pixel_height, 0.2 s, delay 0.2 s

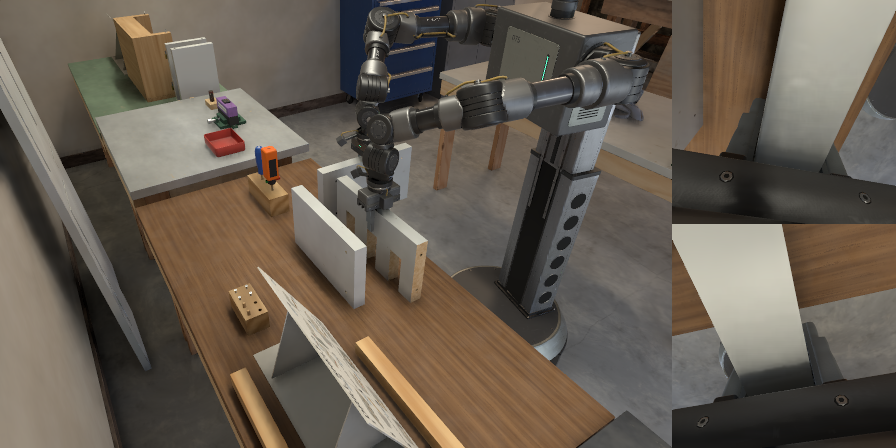R 90 789 1361, 0 100 0, -52 0 86, 35. L 110 797 1093, 0 100 0, 86 0 52, 35. Base. Camera 937, -1 59 81, 100 1 0

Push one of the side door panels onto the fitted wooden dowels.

R366175143500500500465 L377223141500500500466 B500500500
